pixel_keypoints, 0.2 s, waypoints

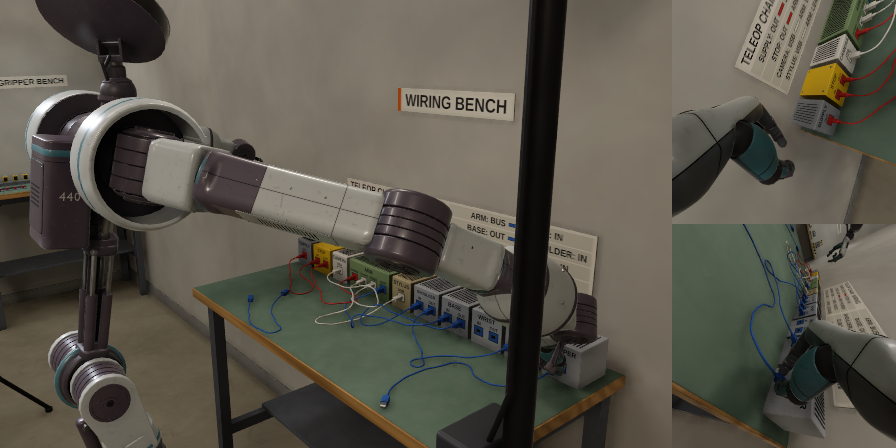R 481 317 1382, 48 67 56, -58 -23 78, 2, tips 22 41 153, 25 71 155, 9 56 78. L -207 -60 2227, 0 79 61, -100 3 -4, 14, tips 21 -34 153, 23 -83 155, 9 -54 93. Base. Camera 739, -2 -96 -27

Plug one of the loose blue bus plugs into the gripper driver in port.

R697662503716710504710706500t503516495i502484494m500500500 L440433500437474500448474500t500501500m500500500 B500500500
